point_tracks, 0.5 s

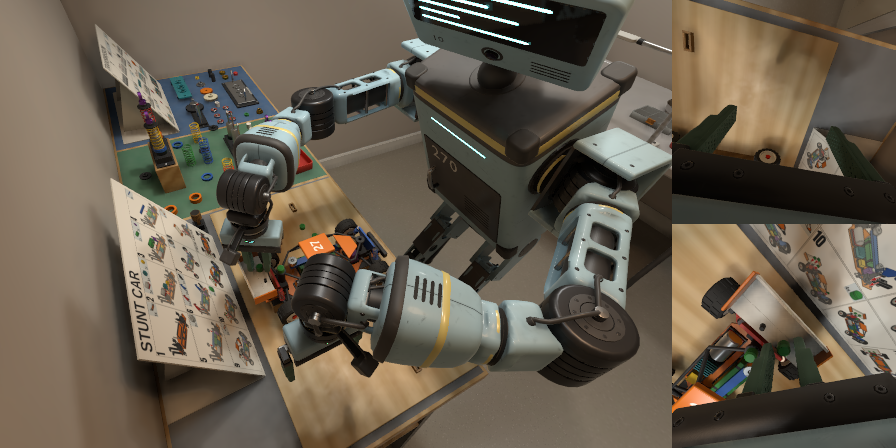R -165 88 742, -4 68 73, -100 -5 -1, 25. L -22 224 589, -4 68 73, -88 33 -35, 110. Base. Camera 742, 4 -68 -73
0: (250.3, 226.2, 0.655)
1: (268.5, 264.7, 0.743)
2: (247.6, 263.7, 0.742)
10: (322.7, 322.0, 0.501)
11: (286.2, 373.5, 0.566)
12: (354.6, 338.3, 0.612)
base: (0.000, 0.000, 0.000)

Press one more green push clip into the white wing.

0: (259.8, 206.1, 0.656)
1: (278.3, 246.9, 0.744)
2: (254.5, 245.8, 0.743)
10: (322.7, 322.0, 0.501)
11: (286.3, 373.5, 0.567)
12: (354.6, 338.3, 0.612)
